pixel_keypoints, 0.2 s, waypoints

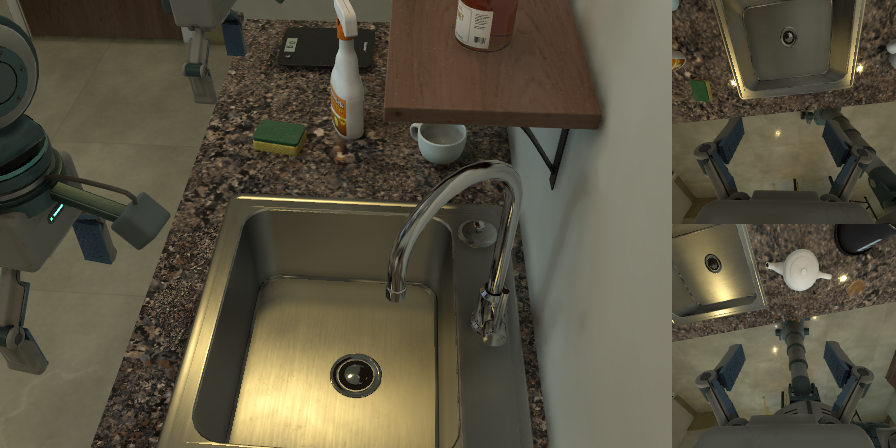R -206 66 538, 2 71 71, -24 69 -68, 96. L -139 -180 859, 9 71 69, -24 69 -68, 96. Camera 1790, -2 -71 -71

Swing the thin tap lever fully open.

R181452501269544501193716501 L364184538383354531413275528
